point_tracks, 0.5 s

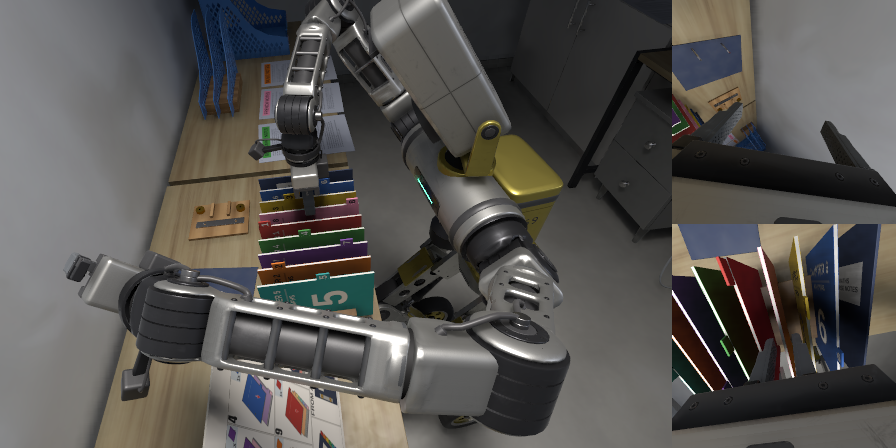R -55 -41 799, 5 68 73, -12 -73 68, 23. L -270 71 494, -65 -6 76, -67 -43 -60, 110. Base. Camera 728, -5 -68 -74
0: (301.7, 156.5, 0.711)
1: (309.2, 210.3, 0.785)
2: (307.7, 196.0, 0.814)
10: (151.1, 297.8, 0.403)
11: (69.1, 259.9, 0.455)
12: (171.5, 294.9, 0.533)
base: (0.000, 0.000, 0.000)

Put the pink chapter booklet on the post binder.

0: (303.6, 165.7, 0.728)
1: (310.3, 217.6, 0.802)
2: (308.8, 203.3, 0.831)
10: (150.7, 297.7, 0.403)
11: (69.2, 259.7, 0.455)
12: (171.5, 294.9, 0.533)
